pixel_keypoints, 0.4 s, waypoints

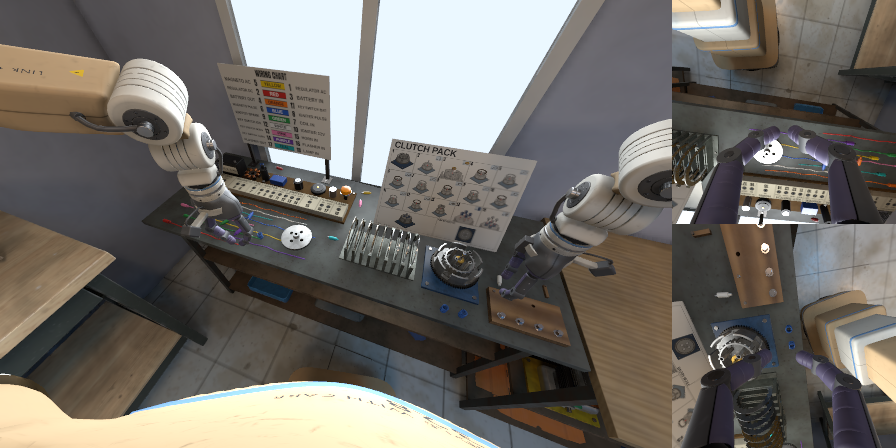R 367 126 481, 0 65 76, -51 65 -56, 27, tips 0 -22 146, 0 22 146. L -230 38 518, 0 65 76, -99 -11 9, 8, tips 0 13 146, 0 -12 147. Base. Head 8 49. Camera 1440, 0 -65 -76

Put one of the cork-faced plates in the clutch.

R709540501670572505668601497t500501500i500500500 L380467498396522498405524499t500499500i500500500 B476397446 E499500
